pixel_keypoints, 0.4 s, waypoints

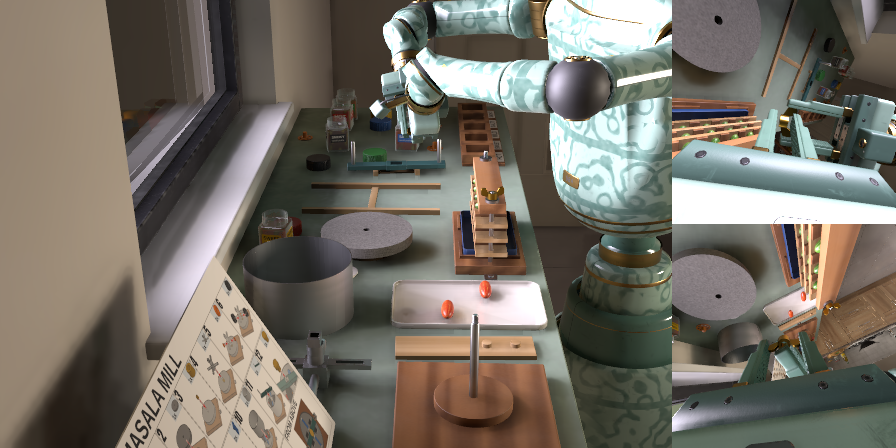R 157 -184 1751, 9 93 -36, 95 -19 -24, 41. L 153 -176 1734, -2 36 93, -8 -93 36, 20. Base. Camera 774, -4 -92 -40

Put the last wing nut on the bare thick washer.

R573274500567360499594352501 L592296471583331472585360472 B500500500
